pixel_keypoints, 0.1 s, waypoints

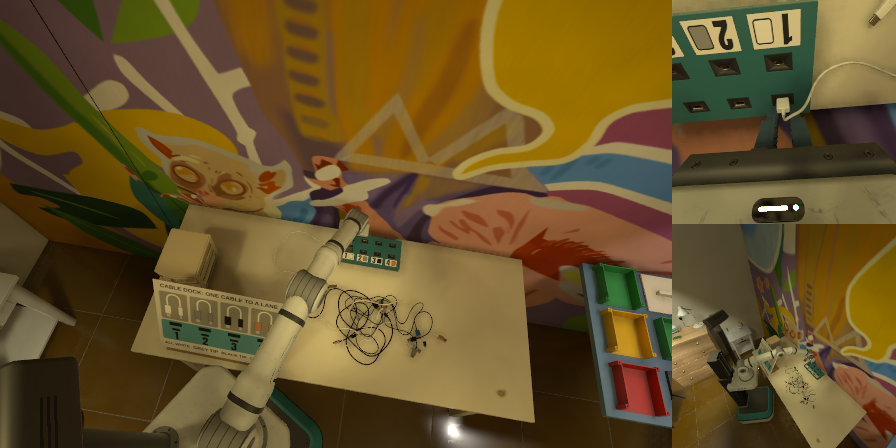R 63 40 1579, -3 24 97, -99 -16 1, 14. Base. Camera 2194, 6 -48 -87

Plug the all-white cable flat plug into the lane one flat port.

R517502500521515499510512500 B500500500
